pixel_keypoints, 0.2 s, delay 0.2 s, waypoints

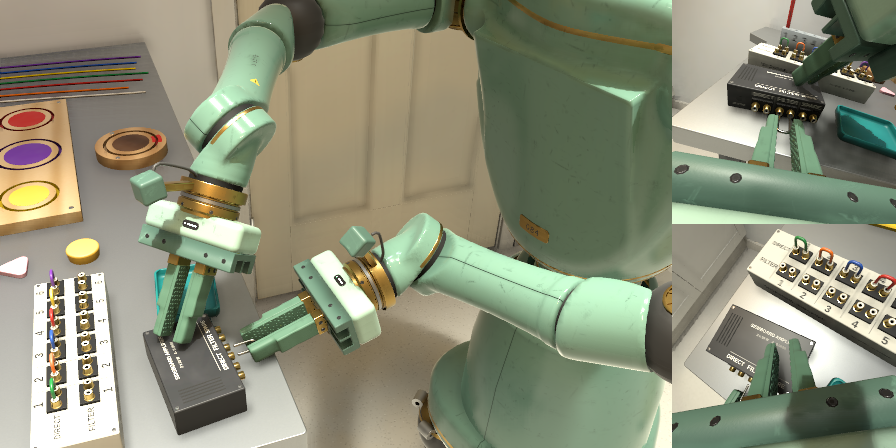R -164 105 726, -28 96 1, -90 -26 36, 14. L -84 125 758, -88 44 -20, -43 -52 74, 16. Camera 1349, 1 -82 -57

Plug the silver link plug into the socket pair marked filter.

R370505508356681511326663514 L510602494409670488416689503
